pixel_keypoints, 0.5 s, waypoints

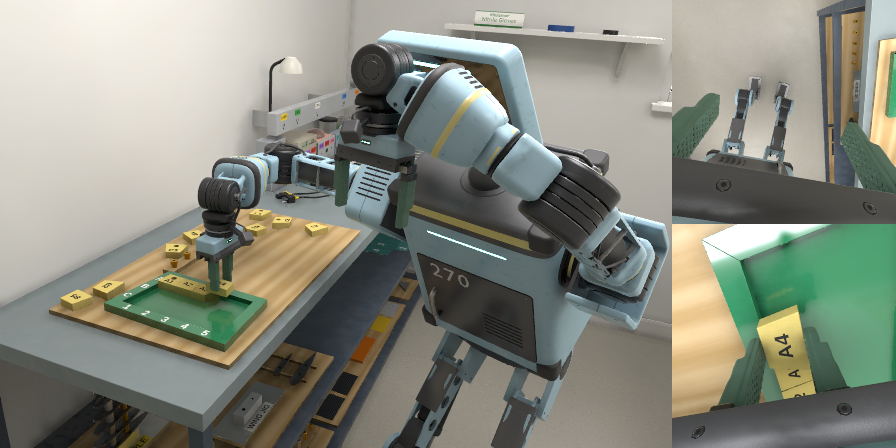R -261 130 1251, -6 93 37, -42 32 -85, 35. L 53 -24 848, -6 93 36, -74 -29 61, 110. Base. Camera 1513, 6 -93 -37

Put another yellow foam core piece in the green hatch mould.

R384516501391582498379594503 B500500500
